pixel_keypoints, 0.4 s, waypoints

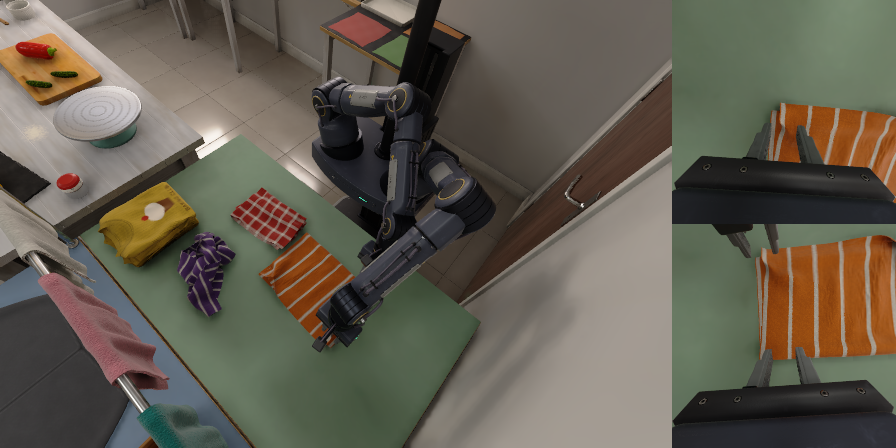R 91 170 938, -30 72 62, -73 -60 33, 32. L -11 296 867, -19 56 81, -71 -64 28, 35. Base. Camera 1747, 7 -51 -86

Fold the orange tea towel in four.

R558562501545606505534591501 L504640506488651504501672504 B500500500
